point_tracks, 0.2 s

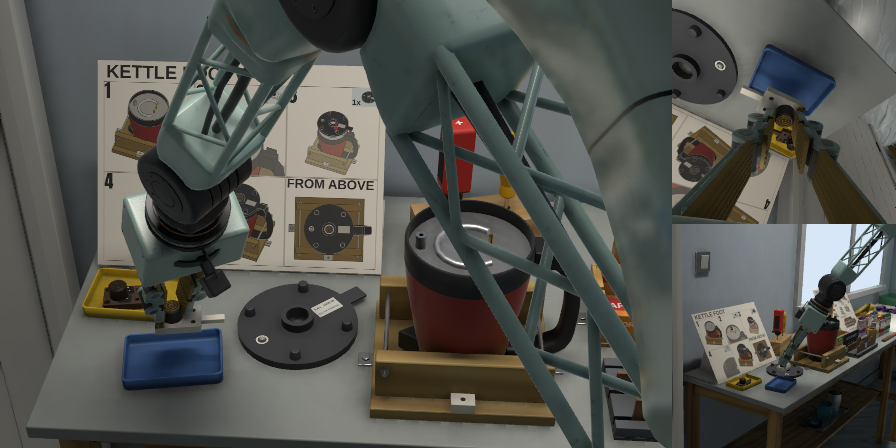R -208 96 1370, -20 45 87, -90 26 -34, 24. Camera 1007, -1 -80 -59
0: (177.6, 258.9, 1.265)
1: (187.1, 293.6, 1.378)
2: (153.6, 303.8, 1.362)

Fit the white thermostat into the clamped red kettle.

0: (206.8, 234.9, 1.245)
1: (206.7, 275.5, 1.353)
2: (191.4, 279.8, 1.346)
